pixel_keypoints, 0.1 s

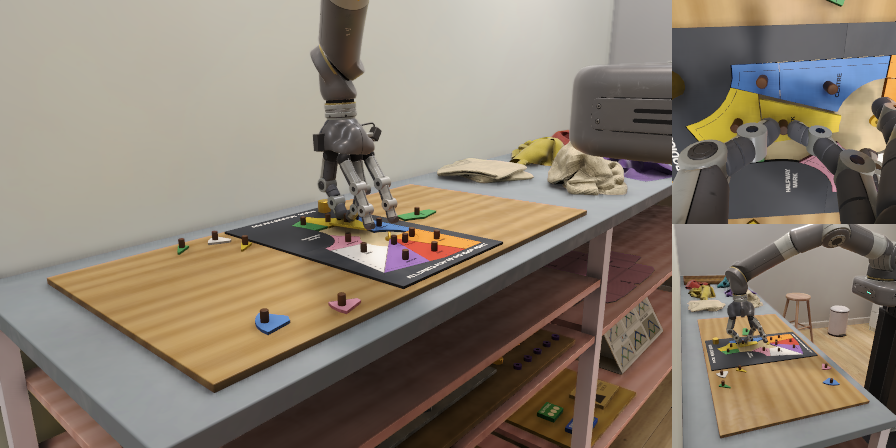R 20 -28 1110, 6 97 23, 65 14 -75, 6, tips 0 -16 175, 30 95 176, 0 13 178, -30 95 176. Base. Camera 315, -3 -96 -26

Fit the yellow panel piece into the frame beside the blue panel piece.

R506387502506478500512480504t500508497i500500500m500485494r500500500 B500500500
